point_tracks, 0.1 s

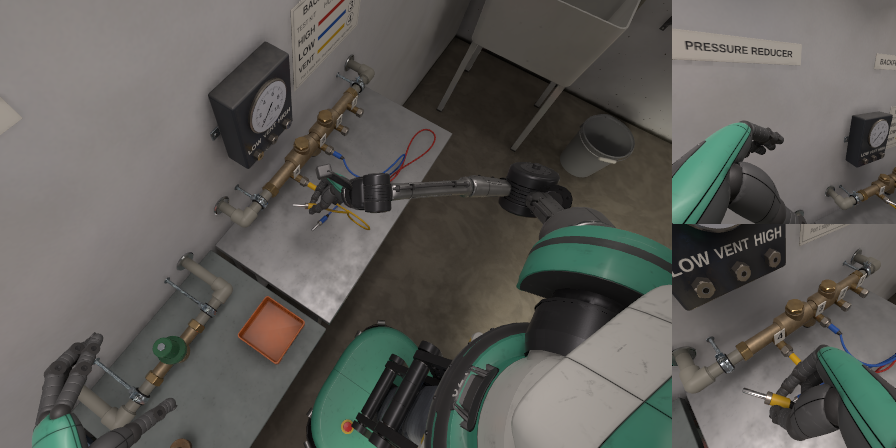R -51 -42 871, -58 52 63, -2 -78 63, 1, tips 15 35 124, 16 57 125, 7 45 63, -10 43 56, -22 42 51. L -247 183 451, 18 -40 90, 68 71 18, 96, tips 15 12 123, 21 -106 124, 4 -106 125, -13 -107 122, -28 -104 102. Base. Camera 990, 7 -40 -91
0: (343.6, 173.5, 0.795)
1: (312.6, 208.2, 0.864)
2: (312.8, 201.5, 0.877)
3: (0.015, 0.035, 0.124)
4: (0.016, 0.057, 0.125)
5: (0.007, 0.045, 0.063)
6: (-0.010, 0.043, 0.056)
7: (-0.022, 0.042, 0.051)
10: (39.9, 476.4, 0.343)
11: (165.4, 406.0, 0.461)
12: (89.8, 344.1, 0.440)
13: (0.015, 0.012, 0.123)
14: (0.021, -0.106, 0.124)
15: (0.004, -0.106, 0.125)
16: (-0.013, -0.107, 0.122)
17: (-0.028, -0.104, 0.102)
base: (0.000, 0.000, 0.000)

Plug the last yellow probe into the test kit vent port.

0: (346.1, 165.6, 0.782)
1: (313.8, 200.4, 0.851)
2: (315.0, 194.3, 0.865)
3: (0.020, 0.059, 0.115)
4: (0.020, 0.034, 0.115)
6: (-0.011, 0.043, 0.056)
7: (-0.021, 0.042, 0.051)
10: (40.1, 476.5, 0.343)
11: (165.5, 406.1, 0.461)
12: (90.0, 344.1, 0.440)
